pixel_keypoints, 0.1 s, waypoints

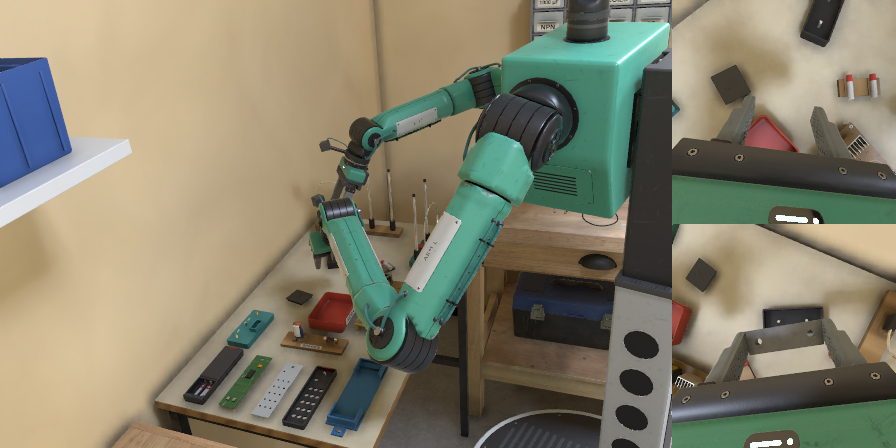R 6 -51 1706, -35 87 35, -18 -43 88, 80. L -10 89 1545, -6 51 86, 96 -21 20, 62. Base. Camera 887, -11 -89 -45

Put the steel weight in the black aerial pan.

R521457523507524526503502521 L498516500511547500479558500 B500500500
